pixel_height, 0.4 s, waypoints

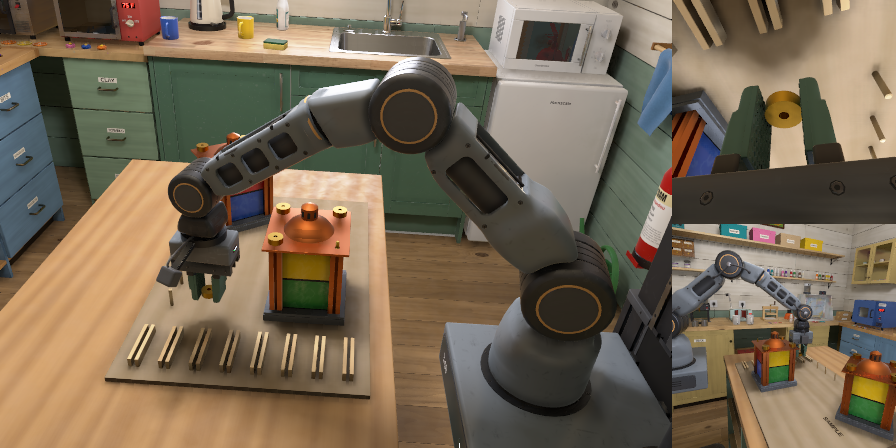R -181 568 719, 0 100 0, -99 0 13, 24. Base. Camera 649, 3 52 86, 100 -5 0

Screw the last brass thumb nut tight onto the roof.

R241222206500448500477 B500500500
